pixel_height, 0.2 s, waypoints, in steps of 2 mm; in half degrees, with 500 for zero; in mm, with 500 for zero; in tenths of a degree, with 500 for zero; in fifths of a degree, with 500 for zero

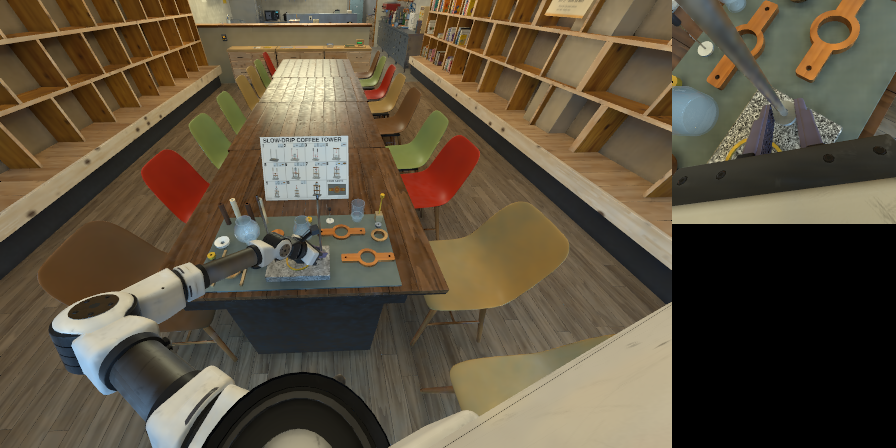R -55 656 528, 49 72 49, 71 0 -71, 25. Base. Head -22 44. Camera 1466, 0 70 71, 100 0 0

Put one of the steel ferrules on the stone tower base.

R320256392500500500475
